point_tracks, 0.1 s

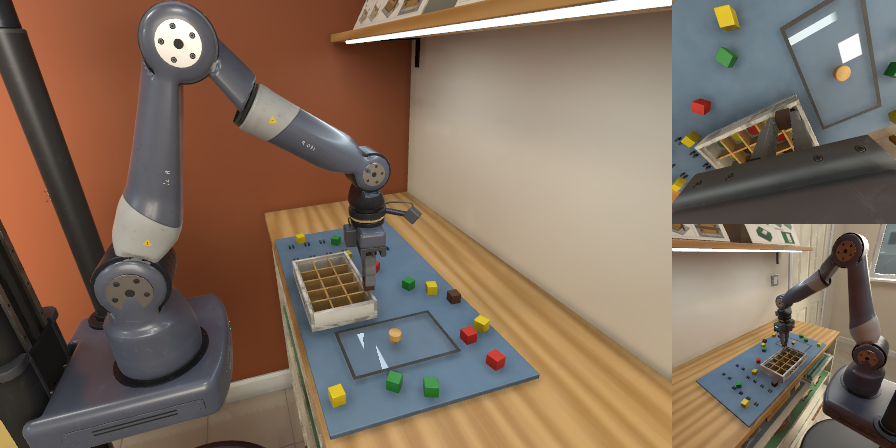R 66 105 750, 6 91 42, 11 41 -91, 21. Base. Camera 509, -5 -91 -42
0: (366.5, 220.8, 0.699)
1: (365.8, 269.4, 0.768)
2: (369.7, 280.4, 0.731)
base: (0.000, 0.000, 0.000)

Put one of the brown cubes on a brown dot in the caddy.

0: (358.8, 224.2, 0.698)
1: (357.7, 272.9, 0.766)
2: (363.3, 283.3, 0.731)
base: (0.000, 0.000, -0.001)
